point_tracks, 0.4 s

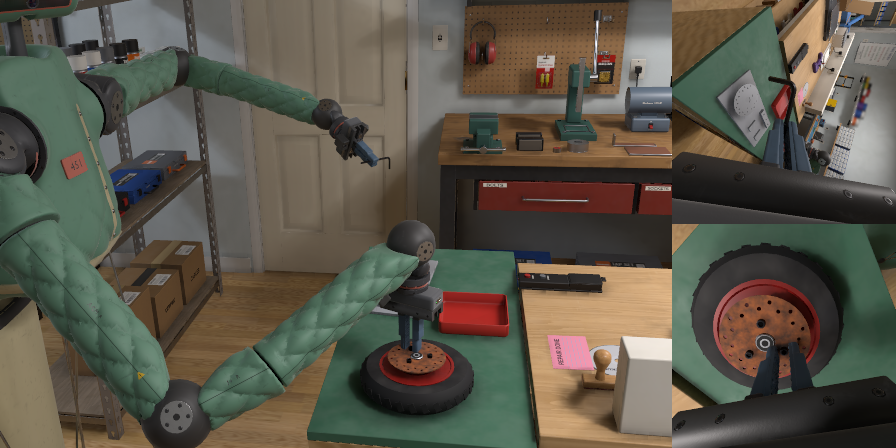R 145 230 1386, 4 93 37, -83 -17 52, 14. L 99 -172 1944, 60 67 -44, 21 -67 -71, 4. Base. Camera 809, -4 -93 -37
0: (410.1, 286.5, 1.342)
1: (418.0, 344.6, 1.378)
2: (402.3, 340.0, 1.395)
10: (344.7, 132.3, 1.998)
11: (372.7, 156.2, 1.936)
12: (370.4, 162.8, 1.953)
base: (0.000, 0.000, 0.000)

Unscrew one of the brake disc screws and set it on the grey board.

0: (410.2, 286.5, 1.343)
1: (414.8, 343.6, 1.382)
2: (405.4, 341.0, 1.392)
10: (344.8, 132.3, 1.998)
11: (372.6, 156.8, 1.937)
12: (370.8, 162.2, 1.952)
